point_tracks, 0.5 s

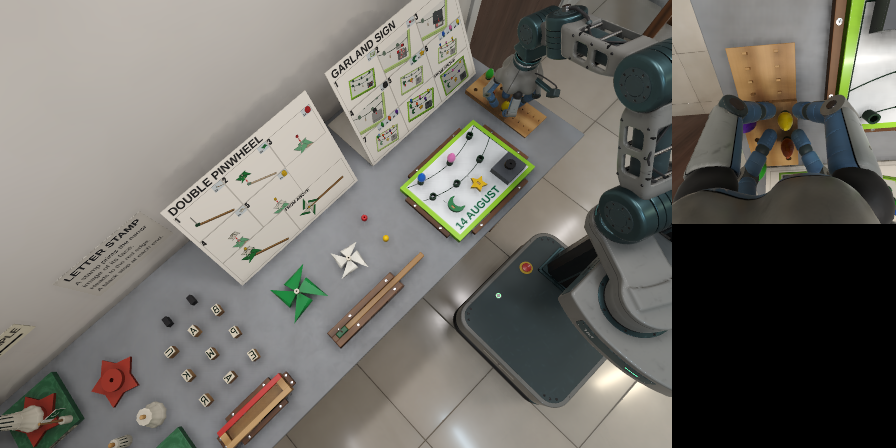R 463 -329 1113, 11 33 94, -99 -8 14, 37, tips 0 -28 157, 28 0 157, 0 28 158, -28 0 157. Base. Camera 1040, -11 -32 -94
0: (519.4, 71.7, 1.001)
1: (516.8, 101.8, 1.109)
2: (494.7, 101.1, 1.117)
3: (0.000, -0.028, 0.157)
4: (0.028, 0.000, 0.157)
5: (0.000, 0.028, 0.158)
6: (-0.028, 0.000, 0.157)
base: (0.000, 0.000, 0.000)

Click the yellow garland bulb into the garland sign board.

0: (518.9, 73.0, 1.003)
1: (516.4, 102.7, 1.112)
2: (494.2, 102.0, 1.120)
3: (0.000, -0.029, 0.156)
4: (0.029, 0.000, 0.157)
